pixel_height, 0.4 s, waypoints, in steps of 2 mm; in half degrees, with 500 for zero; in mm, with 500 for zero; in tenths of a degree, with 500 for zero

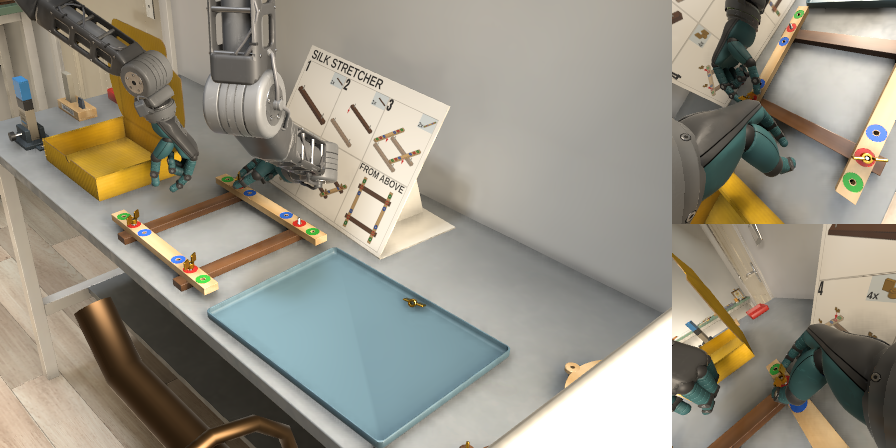R -193 752 1460, -85 52 7, 10 3 99, 21, tips 13 21 124, 15 71 125, 7 43 68, -10 41 60. L -336 737 1406, -42 90 -8, -89 -43 -17, 10, tips 15 -29 124, 16 -64 125, 6 -43 74, -10 -40 66. Base. Camera 1599, 0 51 86, 100 0 0

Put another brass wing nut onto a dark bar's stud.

R240176424500500500507t500496500i500504500m500500500r500500501 L165182431500500500499t500499499i500500500m500500500r501500500 B500500500
